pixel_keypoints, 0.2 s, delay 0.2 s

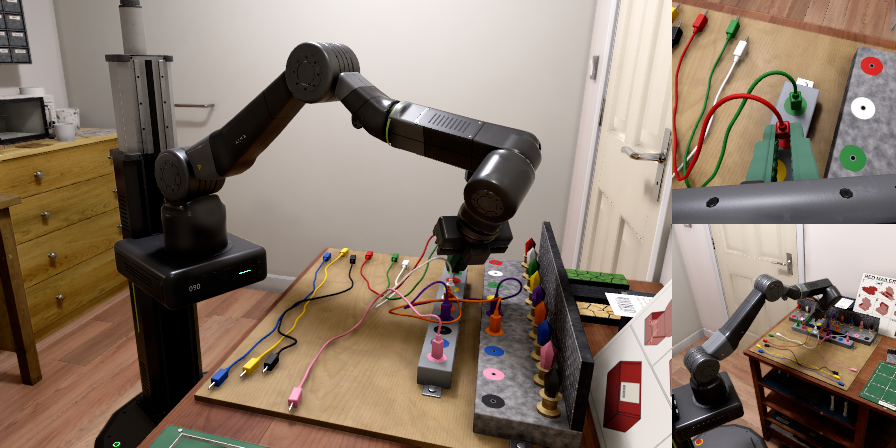R 211 69 898, -6 54 84, 100 -3 9, 11. Camera 407, 0 -95 -30

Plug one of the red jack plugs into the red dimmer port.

R637513504612566504623565503
